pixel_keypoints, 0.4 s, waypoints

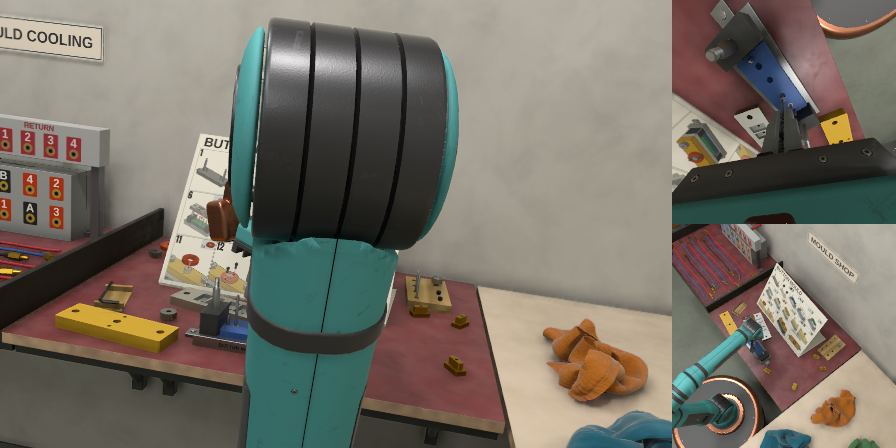R -130 107 963, -28 90 33, -51 15 -85, 3. Base. Camera 444, 11 -96 -24

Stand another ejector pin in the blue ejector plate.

R436502501421601499414606503 B500500500
